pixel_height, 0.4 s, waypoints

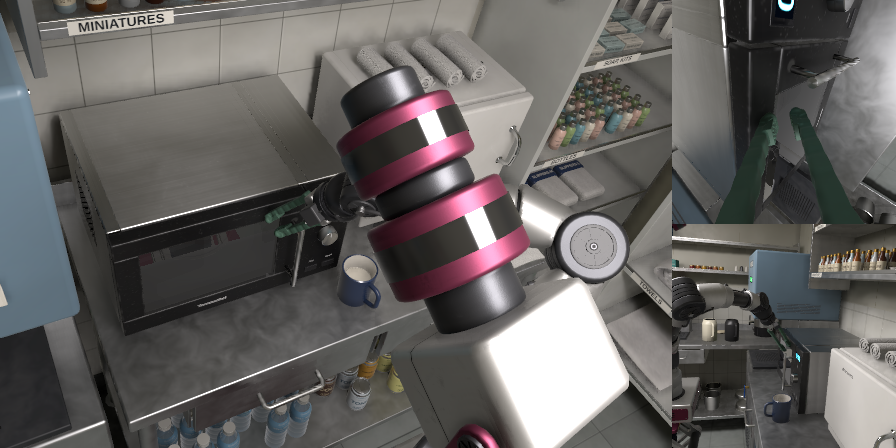R 23 866 816, -49 79 37, 64 61 -47, 15. Camera 1127, 11 72 69, 99 -15 0

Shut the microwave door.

R294233301502500501580
